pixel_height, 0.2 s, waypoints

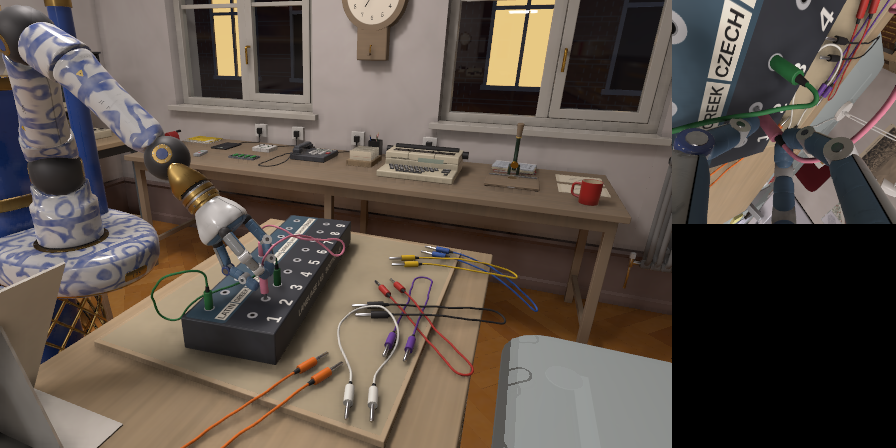R -120 353 678, 65 72 -25, 67 -69 -26, 15, tips 0 -35 149, 5 3 145, -5 2 144. Base. Camera 478, 0 36 93, 100 -1 0

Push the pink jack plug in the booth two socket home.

R262274119499500500510t500501499i482492487m518494488 B500500500
